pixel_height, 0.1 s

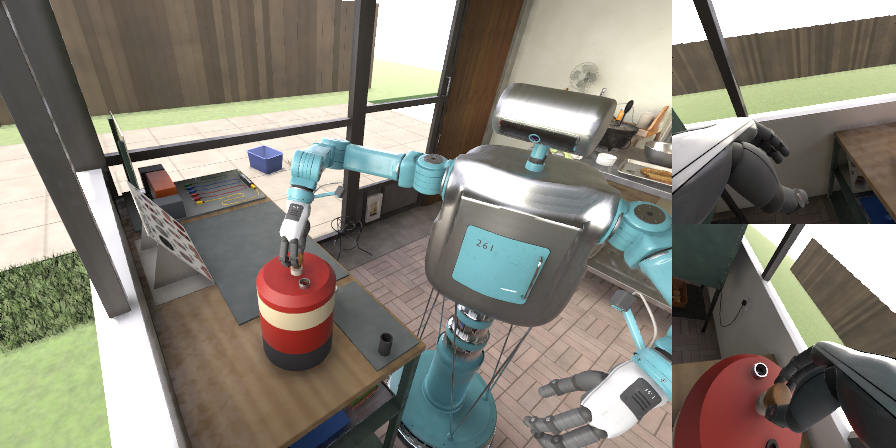R -72 507 622, 1 100 1, -33 1 -94, 25, tips 14 25 124, 22 65 125, 4 65 124. L 324 474 257, -42 84 36, 66 0 75, 50, tips 15 -14 124, 21 -79 125, 4 -79 126. Base. Camera 832, 3 55 84, 100 -5 0

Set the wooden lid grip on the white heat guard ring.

R296258322500556500485t505526492i498484495m500493497 L541407358500500500499t500500500i500500500m500500500 B500500500
